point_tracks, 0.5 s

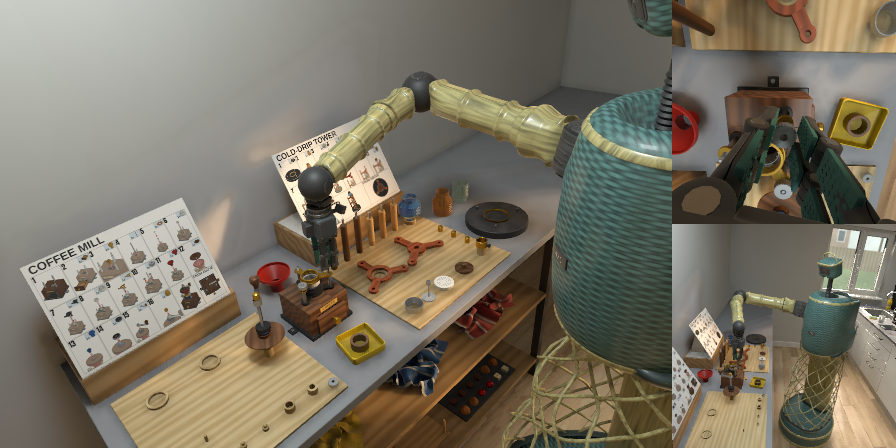R -26 95 1343, 10 84 53, 45 44 -78, 23. Base. Camera 968, -11 -85 -52
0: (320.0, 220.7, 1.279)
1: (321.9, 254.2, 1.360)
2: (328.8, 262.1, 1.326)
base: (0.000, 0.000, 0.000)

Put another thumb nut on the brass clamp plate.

0: (320.5, 223.0, 1.283)
1: (322.7, 256.6, 1.362)
2: (328.9, 263.8, 1.332)
